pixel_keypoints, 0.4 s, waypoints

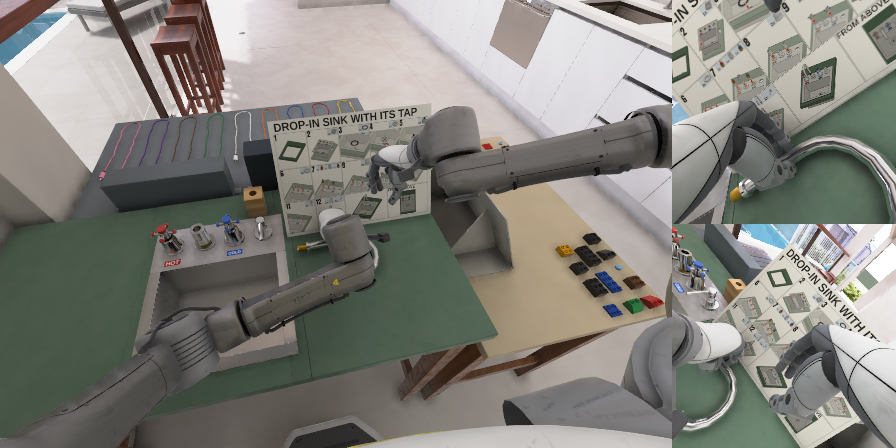R 112 -71 681, 1 64 77, -57 -63 53, 32, tips 15 26 134, 26 75 136, 7 75 136, -11 43 71. L 1 41 788, -3 53 84, 24 82 -51, 13, tips 16 -37 134, 26 -65 135, 6 -66 135, -11 -65 131. Base. Head -12 50. Camera 1500, 0 -64 -77

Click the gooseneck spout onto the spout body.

R554388501556463498539442503t500500500i500499500m500501500r500500499 L500471464500515473499506465t504467484i497519492m500510496r500505498 B500500500 E499499
